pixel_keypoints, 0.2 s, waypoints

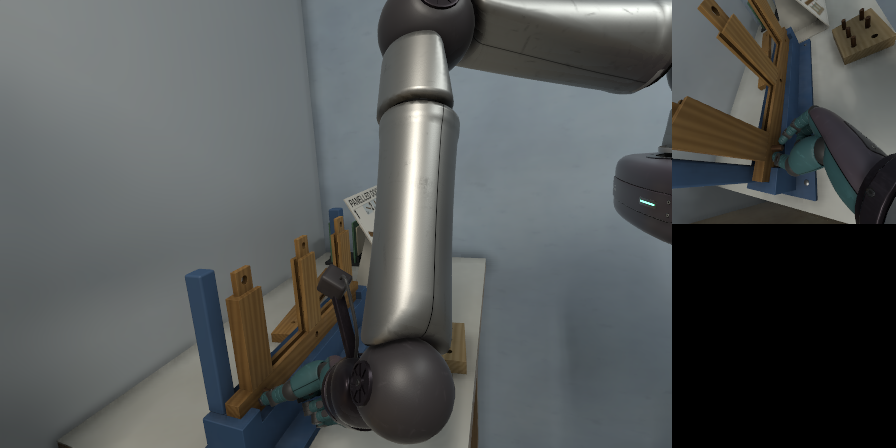R -74 216 459, -83 43 36, 45 13 89, 7, tips 16 32 125, 16 62 126, 7 45 66, -10 42 59, -22 41 54. Base. Camera 377, -9 -97 -21

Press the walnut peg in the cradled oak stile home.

R525711493437759489451748498t499497500i499503500m500500505r500499505l500499503
